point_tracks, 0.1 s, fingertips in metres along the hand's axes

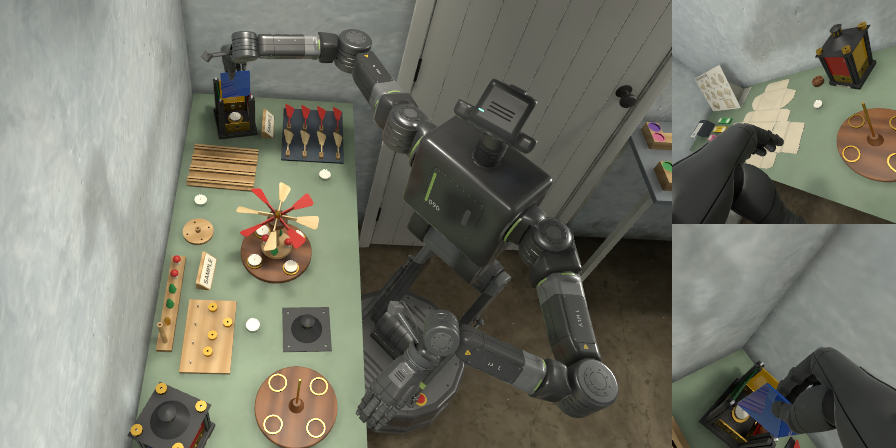R -320 -455 1823, -11 53 84, -37 -80 46, 0, tips 16 41 124, 21 55 126, 4 54 125, -12 51 121, -27 50 109. L 97 364 1272, -10 57 81, 74 -51 45, 96, tips 15 12 123, 21 -106 124, 4 -106 125, -13 -107 122, -28 -104 102. Base. Camera 1521, 10 -57 -81
0: (228.3, 42.6, 1.723)
1: (230.8, 75.9, 1.819)
2: (228.9, 71.4, 1.828)
3 thumb: (0.016, 0.041, 0.124)
4 index: (0.021, 0.055, 0.126)
5 middle: (0.004, 0.054, 0.125)
6 ring: (-0.012, 0.051, 0.121)
7 little: (-0.027, 0.050, 0.109)
10: (390.5, 373.8, 1.174)
11: (399.4, 377.5, 1.298)
12: (361.0, 412.3, 1.246)
13 thumb: (0.015, 0.012, 0.123)
14 index: (0.021, -0.106, 0.124)
15 middle: (0.004, -0.106, 0.125)
16 ring: (-0.013, -0.107, 0.122)
17 little: (-0.028, -0.104, 0.102)
base: (0.000, 0.000, 0.000)

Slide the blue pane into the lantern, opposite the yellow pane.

0: (228.6, 44.7, 1.729)
1: (231.0, 77.8, 1.825)
2: (229.1, 73.3, 1.834)
3 thumb: (0.016, 0.056, 0.118)
4 index: (0.020, 0.044, 0.122)
5 middle: (0.004, 0.052, 0.124)
6 ring: (-0.012, 0.049, 0.120)
10: (390.5, 373.6, 1.175)
11: (399.5, 377.3, 1.298)
12: (361.1, 412.1, 1.246)
